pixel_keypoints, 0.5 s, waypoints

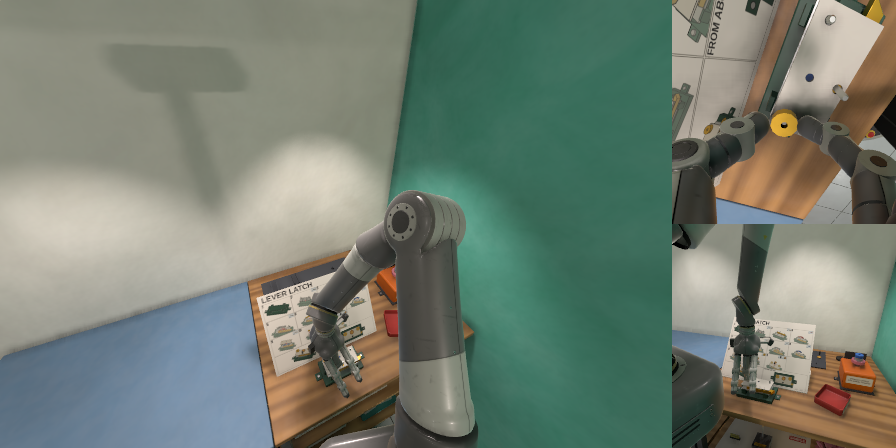R -33 469 788, 0 83 56, 69 41 -60, 25, tips 0 -26 176, 30 123 159, 0 22 177, -30 123 158. Base. Camera 906, 0 -83 -56

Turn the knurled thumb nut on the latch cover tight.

R489669501490692496490702505t500510497i500492506m500486496r500489508 B500500500
